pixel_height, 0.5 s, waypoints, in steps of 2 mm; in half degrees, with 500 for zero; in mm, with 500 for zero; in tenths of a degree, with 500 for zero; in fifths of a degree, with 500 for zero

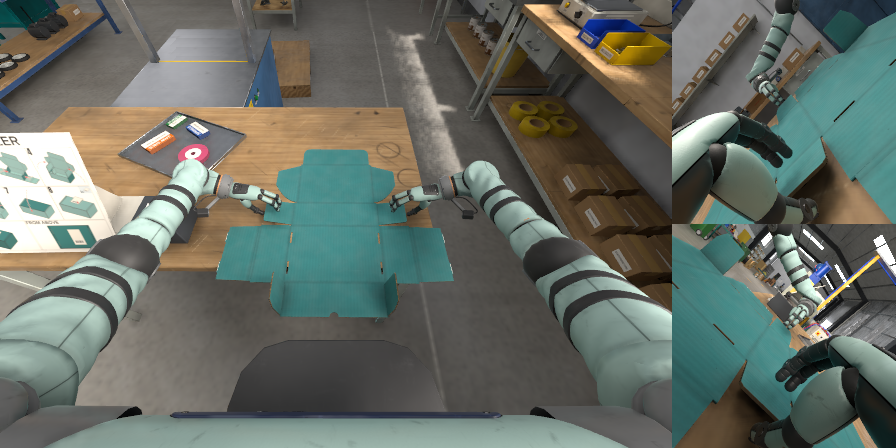R 190 576 423, -44 90 0, -90 -44 1, 43, tips 13 12 105, 18 68 105, 4 68 105. L -193 576 425, 44 90 -1, -90 44 1, 43, tips 13 -12 104, 18 -67 105, 3 -68 105. Base. Head 0 52. Camera 1403, 0 84 55, 100 0 0

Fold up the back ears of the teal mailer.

R391206422500500498501t500500500i501500500m500500500 L277204424500500503501t500500500i500501500m500500500 B500500500 E499499
